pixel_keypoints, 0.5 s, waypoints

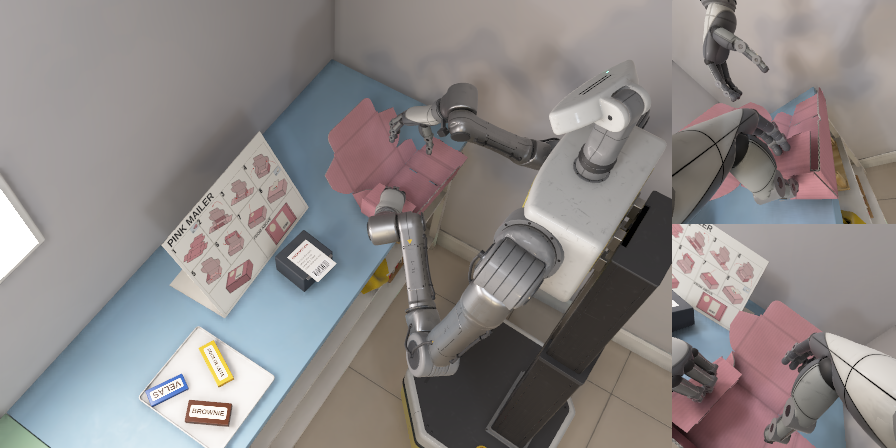R 209 -223 1945, -4 61 79, -86 -43 28, 91, tips 10 -3 134, 25 104 136, 7 104 135, -11 105 131. L 166 -34 1979, 2 26 97, -23 94 -24, 44, tips 14 -21 134, 25 -80 135, 7 -82 136, -11 -81 132. Base. Camera 2527, 1 -53 -85

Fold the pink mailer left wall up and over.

R546304477558358485524338478t500501500i500500500m500500500r500500500 L559465502554497502558469501t500500500i500504499m499502499r500500500 B500500500
